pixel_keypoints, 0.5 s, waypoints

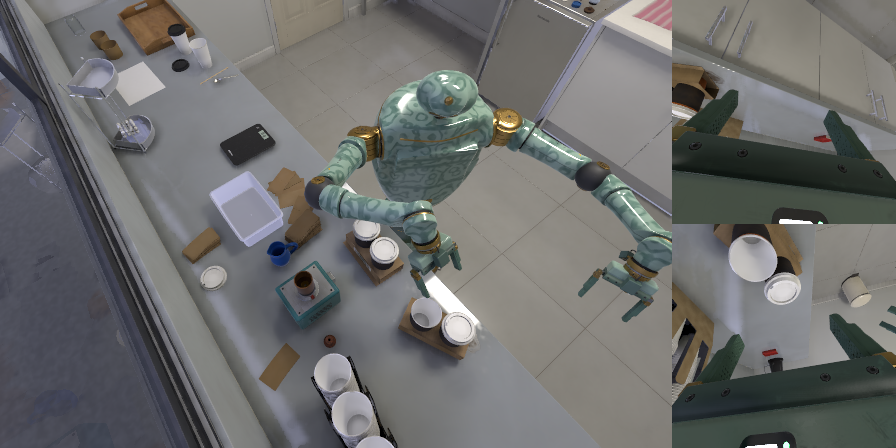R 281 147 916, 42 77 49, 79 -58 23, 110. L 769 231 985, -31 81 50, 79 51 -33, 110. Base. Camera 1199, -5 -49 -87

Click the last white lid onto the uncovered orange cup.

R541514500530574534577556477 L796573500 B500500500
